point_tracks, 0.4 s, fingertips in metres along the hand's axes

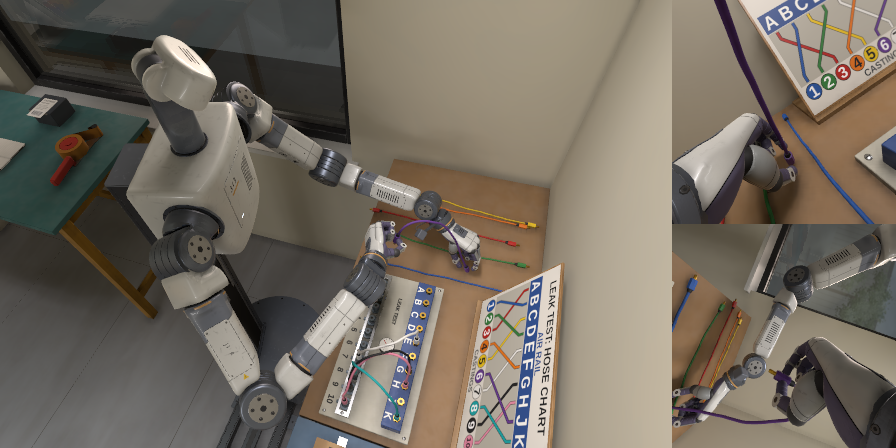R 164 30 1131, 82 -20 54, -51 -69 51, 2, tips 19 34 106, 18 57 108, 7 45 62, -10 43 56, -22 42 50. L 391 126 1329, 24 79 56, -81 -16 57, 16, tips 15 -25 124, 15 -68 125, 7 -44 75, -10 -40 66, -22 -39 60. Base. Camera 1203, -8 -58 -81
0: (362.3, 245.6, 1.066)
1: (401.7, 237.8, 1.125)
2: (396.6, 231.7, 1.136)
3 thumb: (0.019, 0.034, 0.106)
4 index: (0.018, 0.057, 0.108)
5 middle: (0.007, 0.045, 0.062)
6 ring: (-0.010, 0.043, 0.056)
7 little: (-0.022, 0.042, 0.050)
10: (462.1, 233.8, 1.262)
11: (459.5, 263.7, 1.339)
12: (471.2, 266.2, 1.319)
13 thumb: (0.015, -0.025, 0.124)
14 index: (0.015, -0.068, 0.125)
15 middle: (0.007, -0.044, 0.075)
16 ring: (-0.010, -0.040, 0.066)
17 little: (-0.022, -0.039, 0.060)
base: (0.000, 0.000, 0.000)

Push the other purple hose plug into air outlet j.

0: (362.3, 245.6, 1.066)
1: (401.4, 237.5, 1.126)
2: (396.8, 232.0, 1.136)
3 thumb: (0.020, 0.046, 0.101)
4 index: (0.022, 0.044, 0.100)
7 little: (-0.021, 0.042, 0.050)
10: (460.9, 234.0, 1.262)
11: (460.2, 264.1, 1.337)
12: (470.3, 266.1, 1.319)
13 thumb: (0.015, -0.031, 0.124)
14 index: (0.015, -0.064, 0.125)
15 middle: (0.007, -0.043, 0.074)
17 little: (-0.021, -0.039, 0.060)
